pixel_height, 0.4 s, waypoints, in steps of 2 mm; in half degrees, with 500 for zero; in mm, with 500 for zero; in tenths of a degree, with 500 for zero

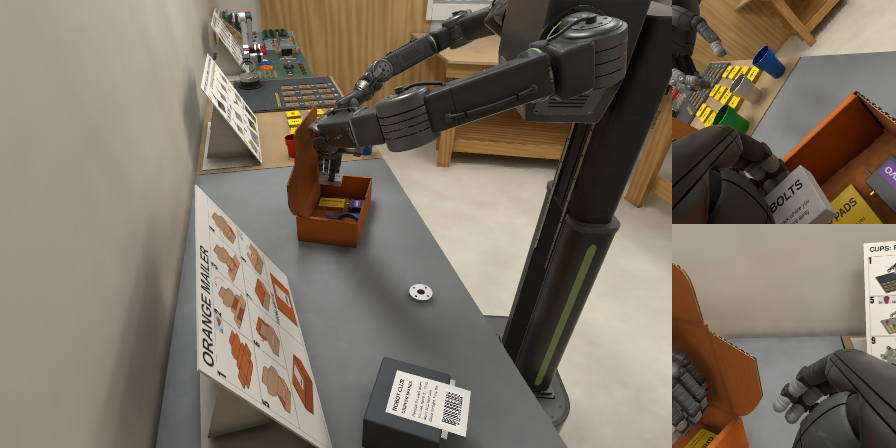R 24 489 1208, -3 71 -71, -100 0 4, 33, tips 12 17 105, 18 62 105, 3 62 105, -11 63 102, -24 65 92. L -12 567 1040, -9 100 2, -15 0 -99, 35, tips 12 -16 104, 18 -63 105, 4 -64 105, -10 -64 102, -23 -59 92. Base. Camera 1463, 0 57 82, 100 1 0

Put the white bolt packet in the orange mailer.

R344126487500500500501t500500500i500500500r500500500l500500500 L332198416500500501485t500486497i500508499m500504499r499502500l501500500 B500500500
